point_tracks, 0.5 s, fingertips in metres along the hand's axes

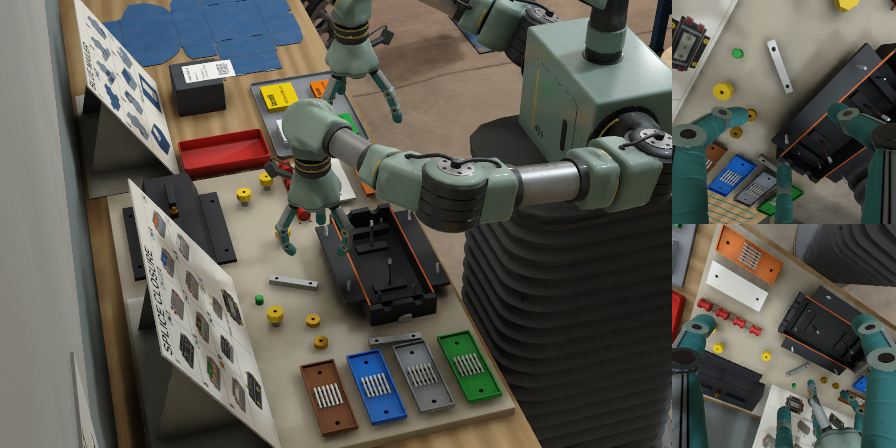R 31 -205 1879, 3 78 62, 26 60 -76, 142, tips 0 -82 147, 71 41 147, -71 41 147. L -32 26 1790, 4 78 63, 9 -63 78, 87, tips 0 57 147, 42 -24 147, -42 -24 147. Base. Camera 1291, -2 -78 -62
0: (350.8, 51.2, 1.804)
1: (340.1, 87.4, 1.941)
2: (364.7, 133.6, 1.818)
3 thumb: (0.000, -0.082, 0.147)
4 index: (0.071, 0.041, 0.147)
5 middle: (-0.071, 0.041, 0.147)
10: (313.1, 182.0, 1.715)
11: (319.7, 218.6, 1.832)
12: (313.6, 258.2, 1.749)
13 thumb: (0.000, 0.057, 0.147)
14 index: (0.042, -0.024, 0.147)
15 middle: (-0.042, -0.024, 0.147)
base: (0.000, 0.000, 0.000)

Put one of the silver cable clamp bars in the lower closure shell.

0: (350.6, 51.1, 1.805)
1: (339.9, 87.4, 1.941)
2: (364.4, 133.5, 1.818)
10: (278.5, 207.9, 1.791)
11: (287.7, 248.3, 1.892)
12: (276.6, 273.5, 1.839)
13 thumb: (0.000, 0.037, 0.147)
14 index: (0.028, -0.015, 0.147)
15 middle: (-0.027, -0.016, 0.147)
